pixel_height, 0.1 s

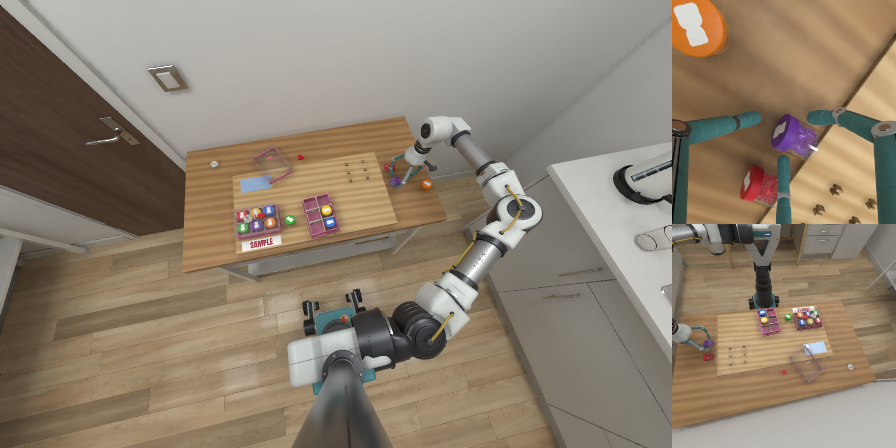R 276 868 542, -16 99 -4, -96 -17 -22, 58, tips 0 -36 199, 31 18 199, -31 17 199. Base. Camera 897, 0 93 36, 100 0 0

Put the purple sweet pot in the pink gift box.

R397180020500500500501t500500500i500500500m500500500 B500500500
